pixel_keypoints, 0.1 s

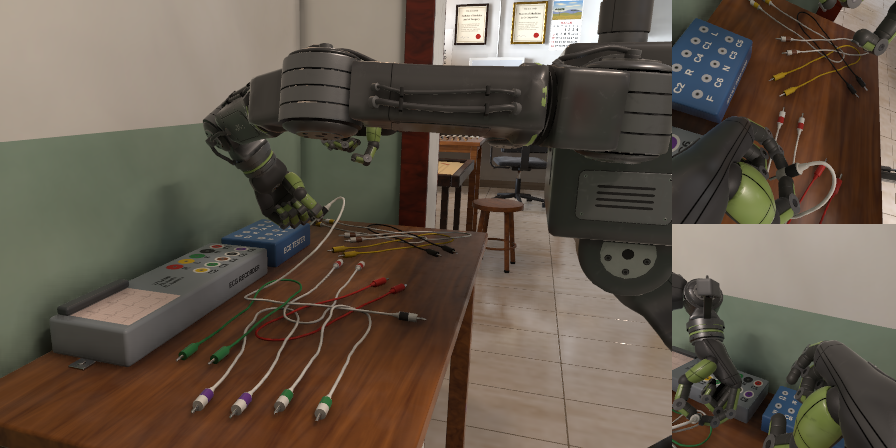R 8 -125 1056, -46 85 -27, -89 -43 14, 22, tips 17 21 107, 17 72 107, 6 44 75, -10 40 66, -21 39 60. L -25 -3 958, 72 68 -10, 11 -26 -96, 1, tips 19 -35 106, 20 -56 108, 6 -45 63, -10 -42 56, -22 -41 51. Base. Camera 333, 1 -97 -23

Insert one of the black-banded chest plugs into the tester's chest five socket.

R526333478508418477485402478t500500501i500500500m500500500r500500500l500500500 L424426490480489509478493503t501493496i501508495m500500500r500500500l501500501 B500500500
